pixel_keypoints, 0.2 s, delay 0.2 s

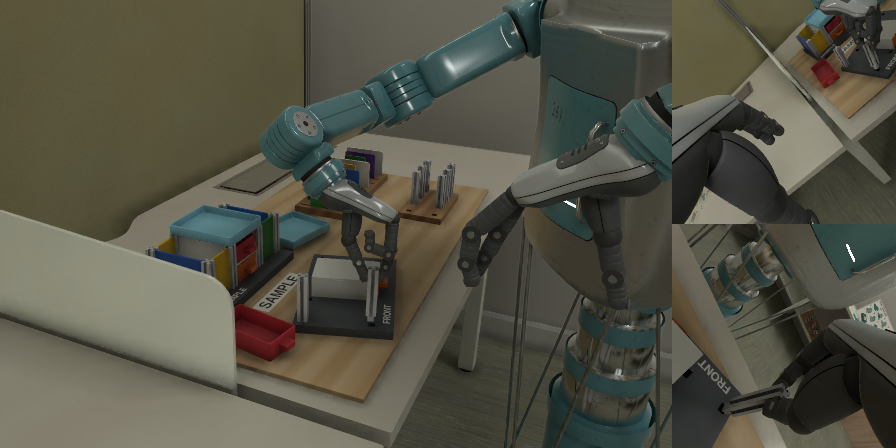R 53 69 886, 5 99 13, 99 -3 -13, 1, tips 15 35 124, 16 58 125, 7 45 63. L 179 49 534, -1 92 40, 91 17 -37, 96, tips 15 12 123, 21 -106 124, 4 -106 125. Base. Camera 1278, 2 -92 -40

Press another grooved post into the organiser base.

R532450502530575502541575501t506534483i507468482m500500500 B500500500
